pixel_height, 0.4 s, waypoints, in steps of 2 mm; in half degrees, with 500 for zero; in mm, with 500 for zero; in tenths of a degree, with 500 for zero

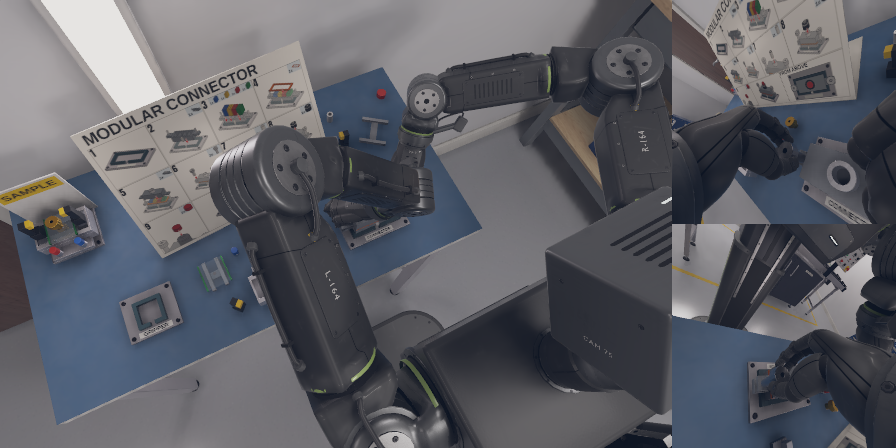R 174 770 365, 0 100 -1, -21 -1 -98, 20, tips 13 24 105, 20 55 105, 5 57 105, -8 34 55, -18 33 50. L 54 770 310, 0 100 0, 98 0 -21, 18, tips 13 -24 104, 20 -54 105, 5 -56 105, -8 -34 54, -18 -33 49. Base. Camera 1711, 4 94 35, 100 -4 0

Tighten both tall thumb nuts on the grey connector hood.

R404189471501523500483t500511496i500496498m500496498r500500496l501501497 L346213471500522500485t501482494i499509498m499509497r500500497l500500498 B500499501
